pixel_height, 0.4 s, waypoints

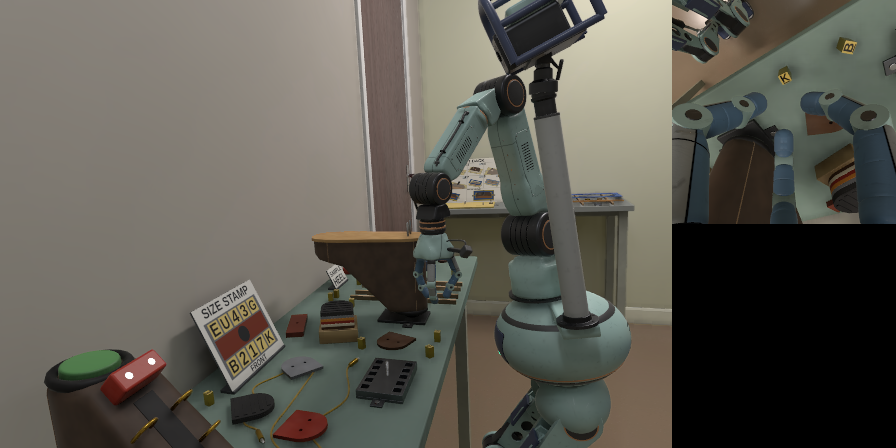R 209 366 1057, 1 100 0, -99 1 -16, 33, tips 0 -25 146, 21 12 147, -21 12 147. Base. Camera 485, -1 17 99, 100 8 0

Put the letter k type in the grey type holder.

R437319055500503501500t500500500i500500500m500500500 B500500500
